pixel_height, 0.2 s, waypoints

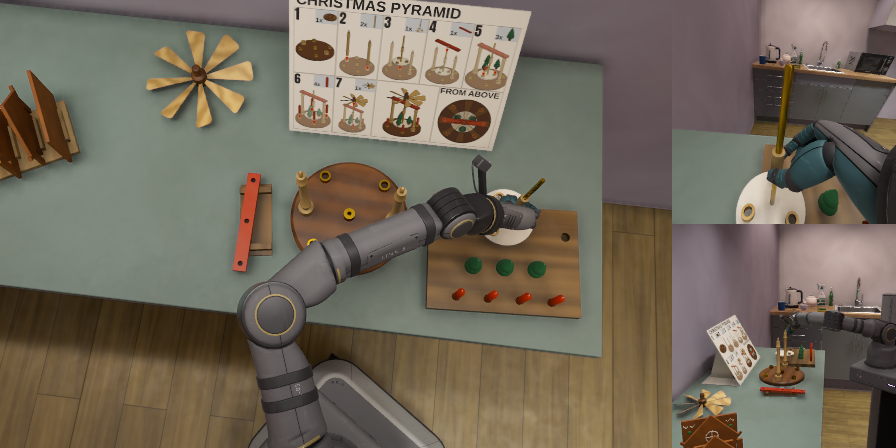R 321 1056 338, 28 79 55, 89 0 -46, 6, tips 12 27 105, 13 55 105, 5 37 62. Base. Camera 1192, -1 96 27, 100 1 0

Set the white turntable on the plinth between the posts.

R519201136500500500495t501506498i501494499m500500499
